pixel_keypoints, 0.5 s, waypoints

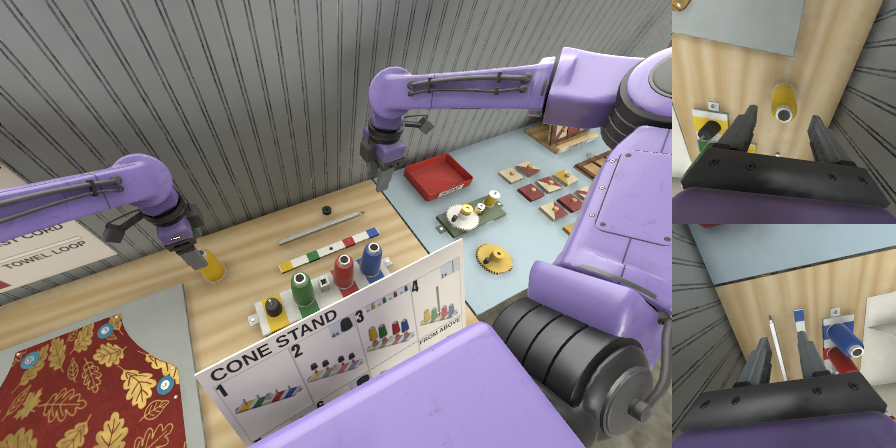R 97 -106 650, 0 59 81, 42 73 -53, 38. L -305 54 597, 0 59 81, -42 -73 54, 72. Base. Head -25 54. Camera 635, 0 -59 -81

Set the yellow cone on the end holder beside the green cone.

R547368500 L347509582366531566373578572 B500500500
